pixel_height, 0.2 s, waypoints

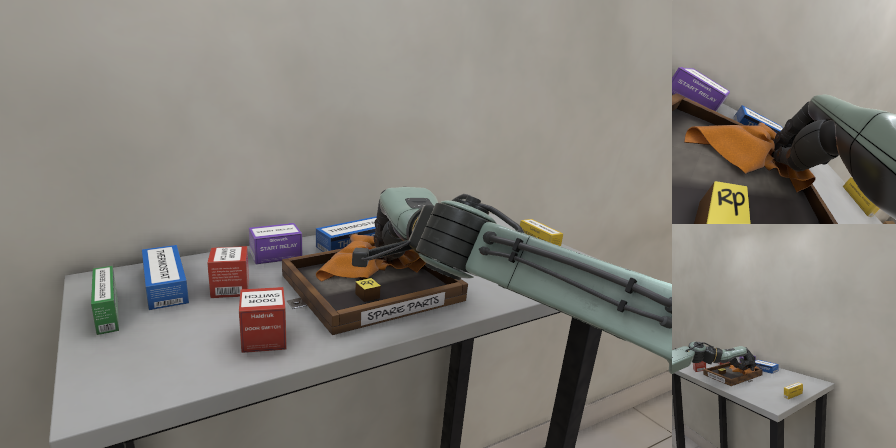R 89 303 716, -7 80 60, -7 -60 80, 0, tips 20 47 149, 32 60 150, 9 62 151, -14 52 67. Camera 339, 0 35 94, 100 -1 0

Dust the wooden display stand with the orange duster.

R335261029500500499500t501518494i496490496m498490495r500500500
